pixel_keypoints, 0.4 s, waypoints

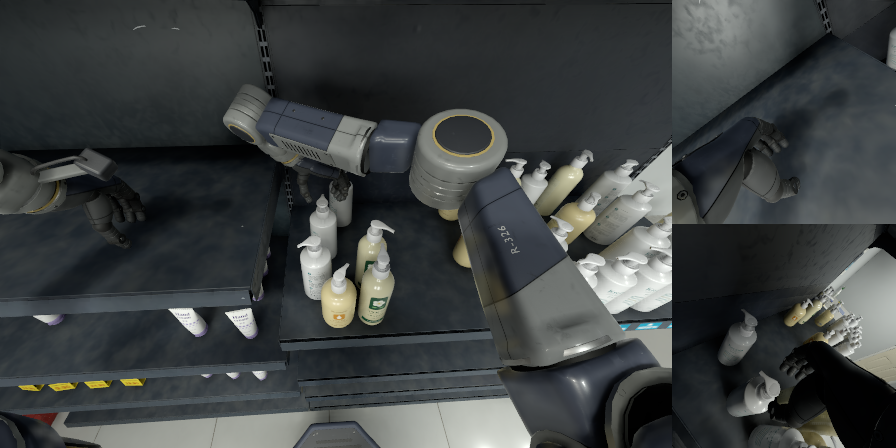R -33 -70 582, 0 69 73, 92 -29 27, 48, tips 15 15 124, 21 78 125, 4 78 125, -13 79 122, -28 81 109. L -358 7 436, 0 69 72, 22 70 -67, 48, tips 15 -15 124, 21 -78 125, 4 -78 125, -13 -78 121, -27 -81 109. Base. Camera 595, 0 -69 -72

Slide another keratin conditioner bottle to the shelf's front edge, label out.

R484405547473474542498464538t499499500i500500499m500500500r500500500l500500500 L244417500288526500301484500t500500500i500500500m500500500r500500500l500500500 B500500500
